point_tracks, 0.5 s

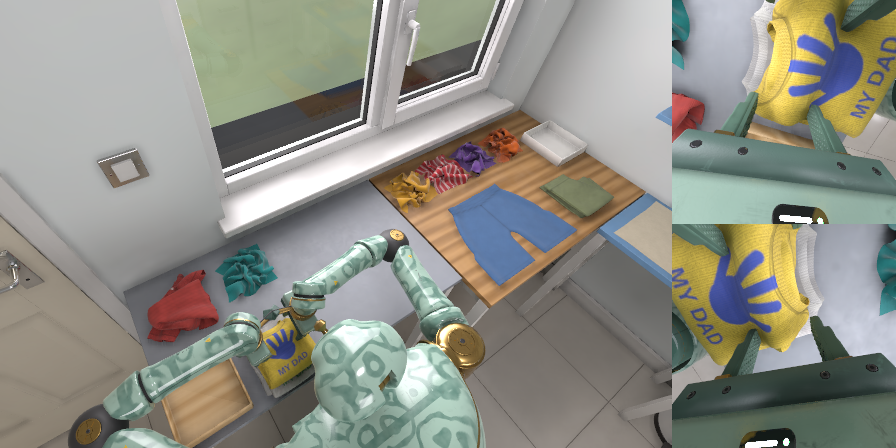R -118 278 997, -27 55 79, -52 -77 36, 64. L -205 323 959, -1 42 91, 57 75 -34, 64. Base. Camera 1049, 5 -61 -79
0: (300.6, 307.8, 0.902)
1: (299.6, 337.2, 0.982)
2: (285.0, 310.5, 1.013)
10: (248.3, 338.6, 0.850)
11: (265.6, 358.4, 0.945)
12: (249.9, 331.2, 0.973)
base: (0.000, 0.000, 0.000)

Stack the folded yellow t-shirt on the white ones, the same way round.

0: (300.5, 300.7, 0.860)
1: (297.4, 327.6, 0.943)
2: (288.6, 312.4, 0.962)
10: (246.0, 331.7, 0.808)
11: (261.5, 348.5, 0.906)
12: (252.9, 333.4, 0.924)
